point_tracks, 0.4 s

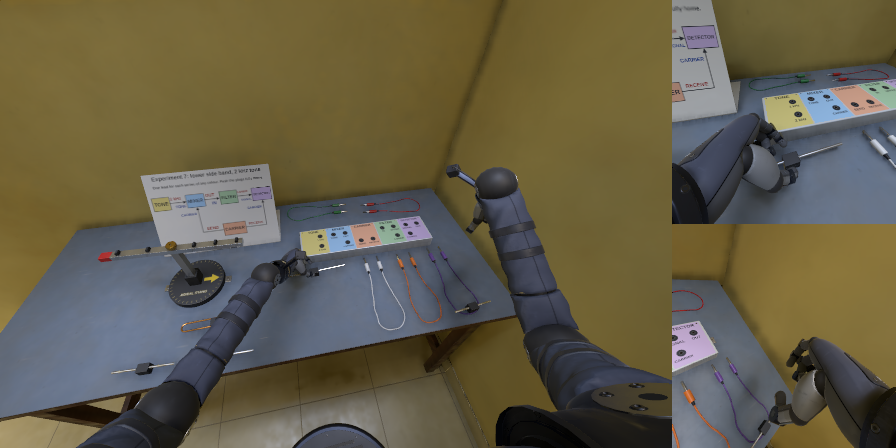R 393 6 689, 0 70 72, 80 -43 42, 25, tips 16 19 107, 16 74 107, 6 44 74, -10 41 66, -22 39 59. L -87 148 838, 56 47 69, 25 69 -68, 21, tips 15 -22 125, 15 -72 126, 6 -43 74, -10 -40 66, -21 -39 60. Base. Head -12 45. Camera 754, 0 -70 -71
0: (496.8, 190.8, 0.603)
1: (471.9, 228.5, 0.680)
2: (480.8, 221.5, 0.699)
3: (0.016, 0.019, 0.107)
4: (0.016, 0.074, 0.107)
5: (0.006, 0.044, 0.074)
6: (-0.010, 0.041, 0.066)
7: (-0.022, 0.039, 0.059)
10: (284.6, 252.9, 0.756)
11: (310.4, 271.6, 0.824)
12: (308.2, 261.8, 0.852)
13: (0.015, -0.022, 0.125)
14: (0.015, -0.072, 0.126)
15: (0.006, -0.043, 0.074)
16: (-0.010, -0.040, 0.066)
17: (-0.021, -0.039, 0.060)
base: (0.000, 0.000, 0.000)
head: (-0.208, 0.793)

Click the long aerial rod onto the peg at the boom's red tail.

0: (496.8, 190.9, 0.604)
1: (471.8, 228.5, 0.680)
2: (480.9, 221.5, 0.699)
3: (0.016, 0.019, 0.106)
4: (0.017, 0.075, 0.107)
5: (0.007, 0.044, 0.074)
7: (-0.021, 0.039, 0.059)
10: (288.8, 257.1, 0.785)
11: (313.2, 275.1, 0.853)
12: (311.0, 265.3, 0.881)
13: (0.015, -0.021, 0.125)
14: (0.015, -0.073, 0.126)
15: (0.006, -0.043, 0.075)
